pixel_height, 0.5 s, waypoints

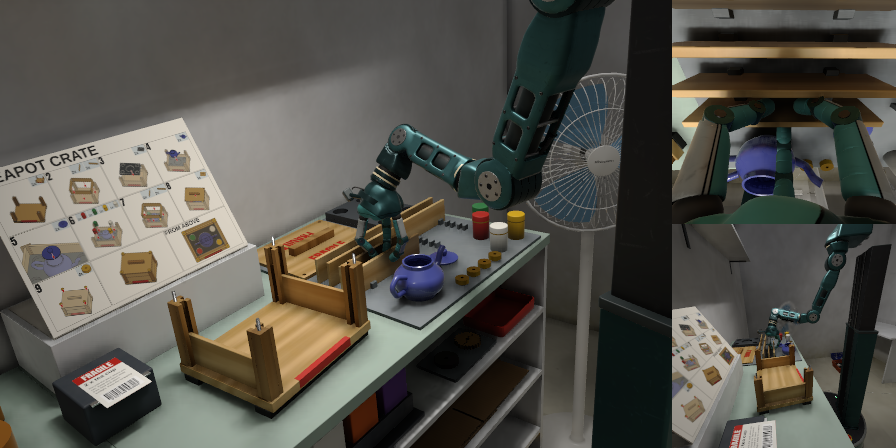R 47 557 1195, 1 100 1, 96 -1 29, 26, tips 0 -21 152, 19 11 153, -18 10 153. Base. Camera 619, -4 37 93, 99 11 0

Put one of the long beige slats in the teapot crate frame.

R384252062500500500485t500507500i492496498m507495498 B500500500
